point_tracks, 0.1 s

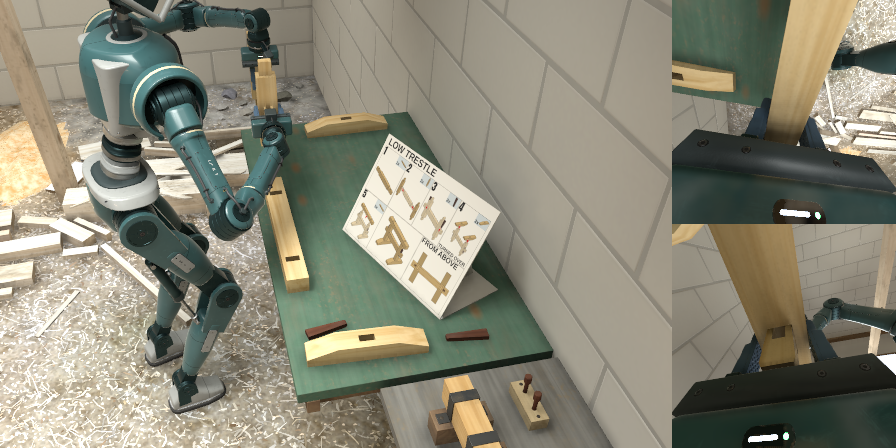R -198 -332 2025, -18 -60 78, -98 11 -14, 56. L -231 -433 2176, 0 79 62, -98 11 -14, 36. Base. Camera 1220, 0 -79 -61
0: (271.5, 129.1, 1.932)
1: (279.8, 107.3, 2.031)
2: (253.8, 109.6, 2.020)
10: (258.3, 47.8, 2.102)
11: (252.0, 84.8, 2.172)
12: (269.9, 83.3, 2.180)
base: (0.000, 0.000, 0.000)

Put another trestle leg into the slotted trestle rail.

0: (271.0, 128.2, 1.933)
1: (277.2, 106.8, 2.032)
2: (254.6, 108.9, 2.022)
10: (258.3, 47.8, 2.097)
11: (257.9, 84.3, 2.170)
12: (264.3, 83.7, 2.173)
